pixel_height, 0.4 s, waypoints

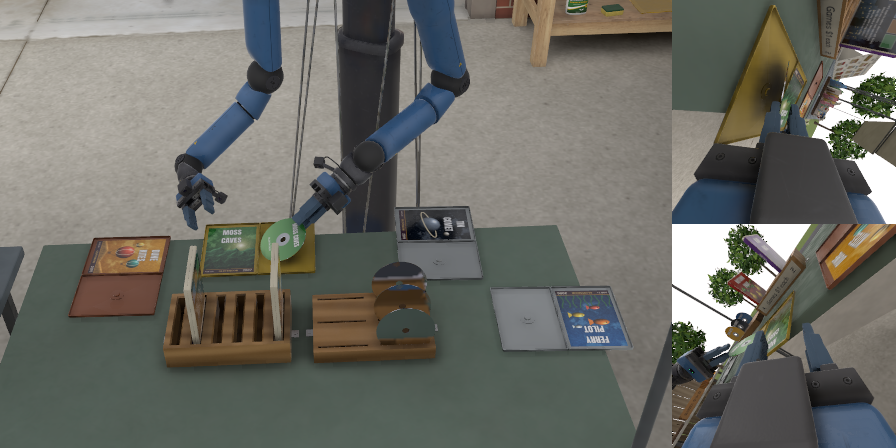R -366 1286 1641, 26 1 -96, -73 66 -19, 52. L -110 1239 1557, -73 50 -46, -42 -87 -27, 14. Base. Camera 1303, -1 63 78, 100 2 0

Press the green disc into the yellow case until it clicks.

R211215008507474482500 L300220064500501499499 B500500500
